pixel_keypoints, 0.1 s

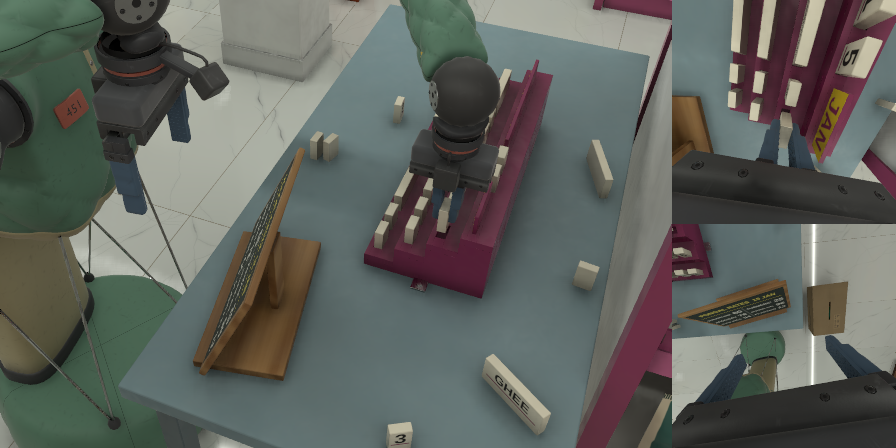R -190 -63 795, -1 71 71, -24 68 -69, 110. L 161 -19 1085, -1 71 71, 93 27 -26, 13. Base. Camera 877, 0 -71 -70

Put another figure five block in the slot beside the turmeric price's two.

R303268500 L618391507614488508601483505 B500500500
